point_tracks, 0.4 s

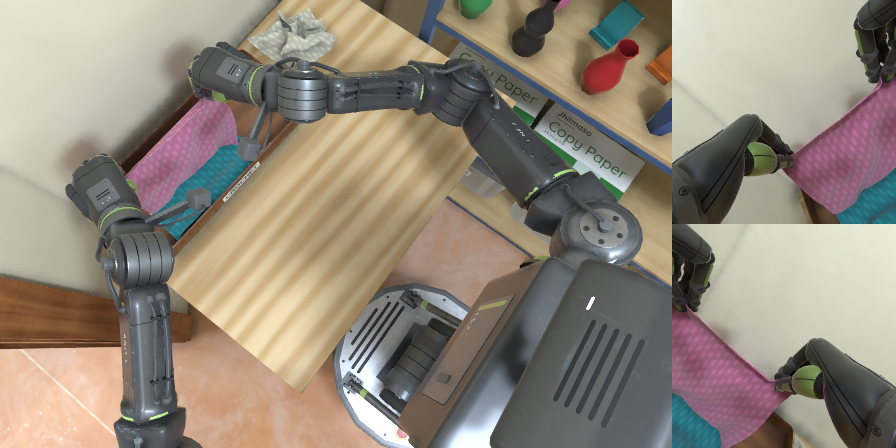R -217 -218 763, -43 1 90, -77 -52 -36, 0, tips 14 42 126, 21 54 127, 4 53 126, -13 47 122, -28 49 109. L -346 -73 728, -30 -13 95, 54 79 28, 0, tips 15 -41 126, 21 -51 126, 5 -49 126, -12 -47 122, -27 -48 110. Base. Camera 933, 1 -25 -97
0: (219.4, 70.2, 0.654)
1: (210.1, 96.1, 0.766)
2: (199.7, 88.5, 0.759)
3: (0.014, 0.042, 0.126)
4: (0.021, 0.054, 0.127)
5: (0.004, 0.053, 0.126)
6: (-0.013, 0.047, 0.122)
7: (-0.028, 0.049, 0.109)
10: (104.4, 180.5, 0.615)
11: (122.0, 182.3, 0.731)
12: (113.5, 172.0, 0.725)
13: (0.015, -0.041, 0.126)
14: (0.021, -0.051, 0.126)
15: (0.005, -0.049, 0.126)
16: (-0.012, -0.047, 0.122)
17: (-0.027, -0.048, 0.110)
base: (0.000, 0.000, 0.000)

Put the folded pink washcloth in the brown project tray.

0: (230.2, 79.9, 0.659)
1: (220.4, 104.7, 0.772)
2: (210.0, 97.3, 0.765)
3: (0.016, 0.063, 0.119)
4: (0.020, 0.041, 0.122)
5: (0.005, 0.047, 0.124)
10: (116.3, 189.5, 0.618)
11: (132.6, 191.0, 0.735)
12: (124.3, 180.8, 0.730)
13: (0.017, -0.061, 0.119)
14: (0.020, -0.039, 0.121)
15: (0.005, -0.042, 0.123)
16: (-0.012, -0.048, 0.122)
